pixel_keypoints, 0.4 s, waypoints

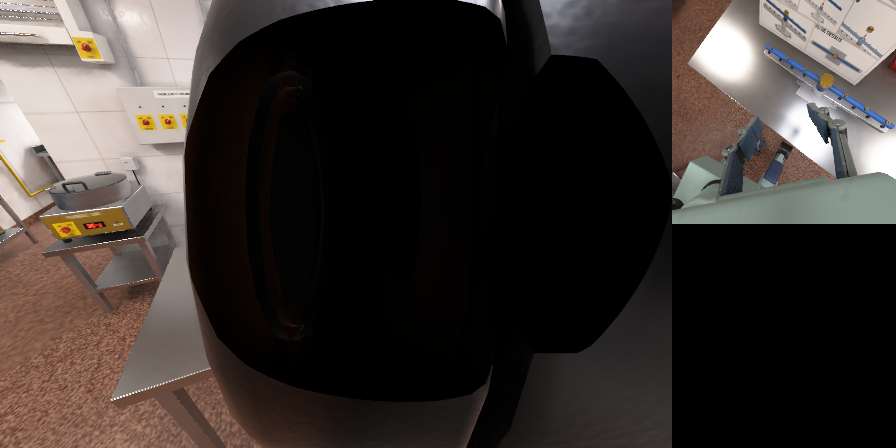R -38 51 540, -40 70 59, 34 -49 80, 80. Base. Camera 552, 0 -86 -51

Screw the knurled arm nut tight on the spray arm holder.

R505476493475550491491515493
